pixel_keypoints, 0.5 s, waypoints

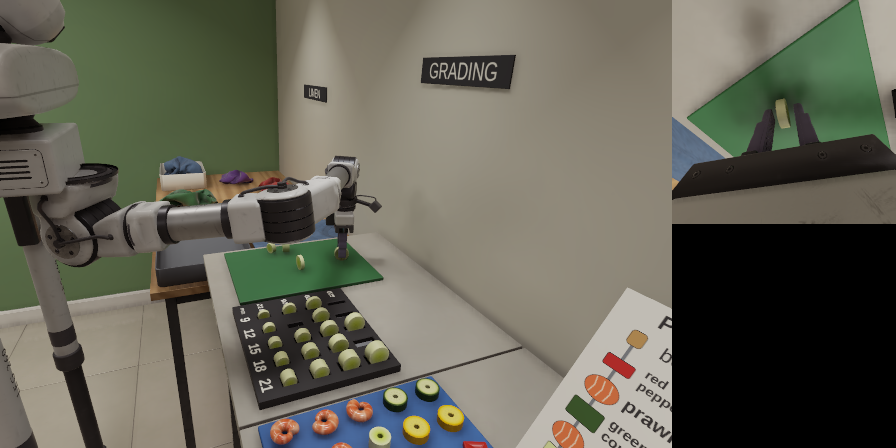R 15 71 1080, -3 93 36, 6 36 -93, 28. Base. Camera 492, 3 -93 -36

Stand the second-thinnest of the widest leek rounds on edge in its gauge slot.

R506476501504535492505542509 B500499500
